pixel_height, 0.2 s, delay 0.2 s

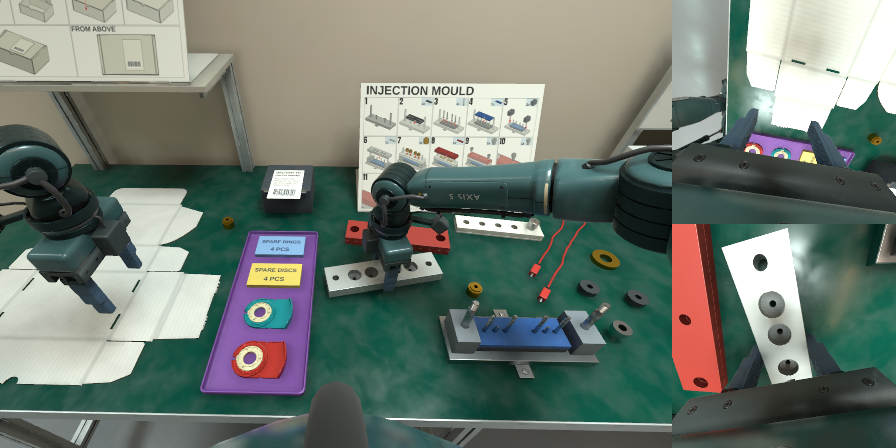R 95 502 399, 1 100 0, 19 0 -98, 58. L -323 385 286, -1 100 0, 2 0 100, 70. Base. Head 0 43. Camera 525, 0 68 73, 100 0 0

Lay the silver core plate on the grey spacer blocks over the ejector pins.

R414250100501508500490 L118282141500500500500
